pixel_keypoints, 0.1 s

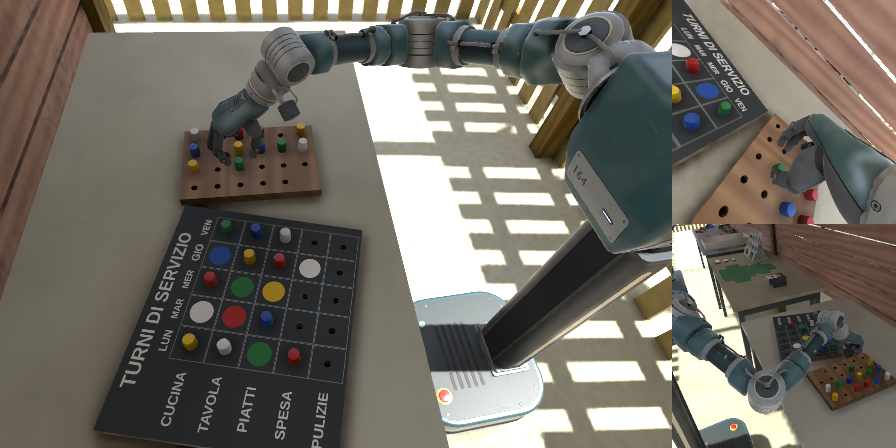R -190 -136 835, -7 57 82, -96 18 -20, 34, tips 14 23 124, 23 71 126, 6 71 126, -10 40 66, -21 39 59. Base. Camera 715, 7 -56 -82

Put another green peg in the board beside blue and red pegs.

R393319532414387527390391530t500500500i500500500m500500500r500500500l500500500
